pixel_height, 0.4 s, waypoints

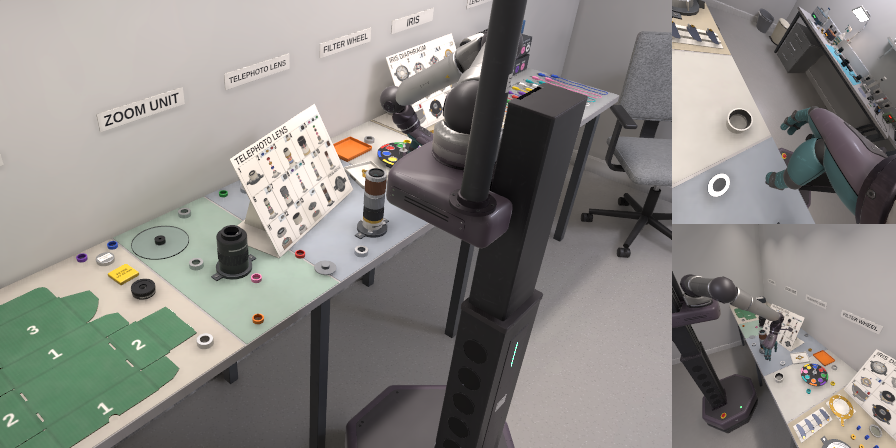R 299 918 1647, 0 100 0, 99 0 -15, 72, tips 15 3 124, 23 90 126, 6 90 126, -10 40 66, -21 39 60. Base. Camera 1056, 2 57 82, 100 -3 0

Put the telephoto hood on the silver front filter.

R437170089500415500499t500500500i501500500m500500500r500500499l500500500
